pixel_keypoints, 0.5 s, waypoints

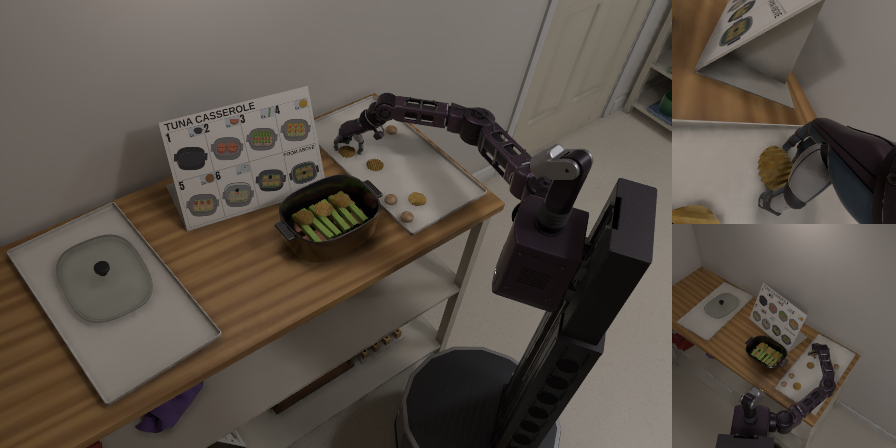R 36 -228 2070, -7 67 74, -98 -18 6, 40, tips 13 3 104, 13 73 105, 5 37 62, -8 34 55, -18 33 50. Base. Camera 1398, 6 -67 -74

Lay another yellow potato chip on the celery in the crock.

R514343501517390501503387501t500504501i500494500m500500500r500500499l500500500 B500500500
